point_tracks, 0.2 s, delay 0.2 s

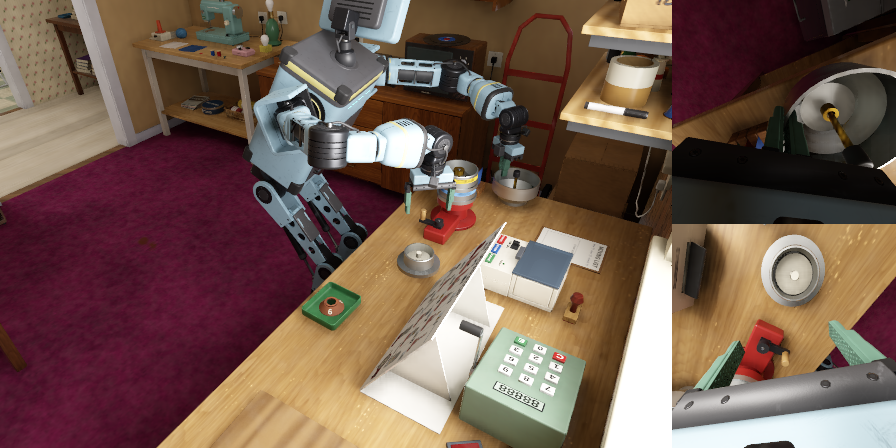R 266 -48 1376, 2 81 58, -99 9 -8, 110. L 597 -186 1704, 3 81 58, 35 54 -77, 4. Base. Camera 1687, -3 -81 -58
0: (430.9, 169.8, 1.306)
1: (449.0, 204.4, 1.381)
2: (405.0, 208.1, 1.371)
10: (507.9, 140.5, 1.634)
11: (504.1, 172.6, 1.694)
12: (499.9, 169.6, 1.713)
base: (0.000, 0.000, 0.000)

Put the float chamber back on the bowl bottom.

0: (423.9, 201.7, 1.296)
1: (442.0, 234.0, 1.374)
2: (398.4, 239.6, 1.357)
10: (507.8, 140.5, 1.634)
11: (503.6, 172.4, 1.696)
12: (500.1, 169.8, 1.711)
